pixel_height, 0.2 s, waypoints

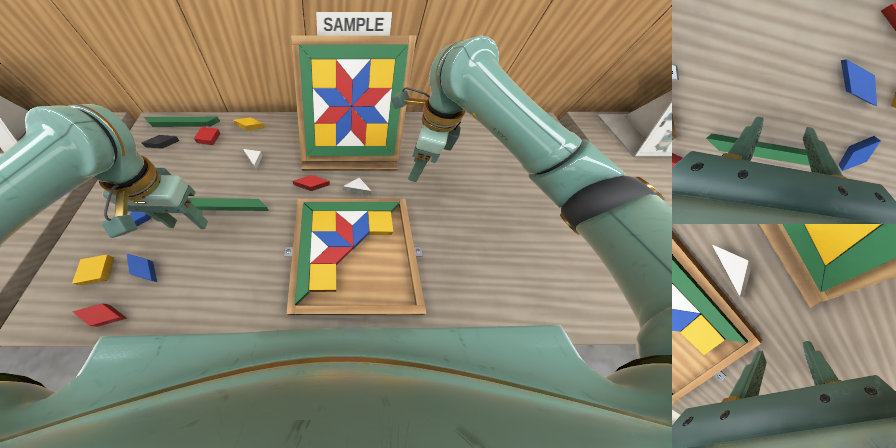R 191 397 372, -2 100 0, 37 1 93, 52. L -311 404 227, 1 100 0, -100 1 4, 56. Base. Camera 484, 0 88 48, 100 0 0

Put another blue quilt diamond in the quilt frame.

R416166087 L166215075500501501500 B500500500
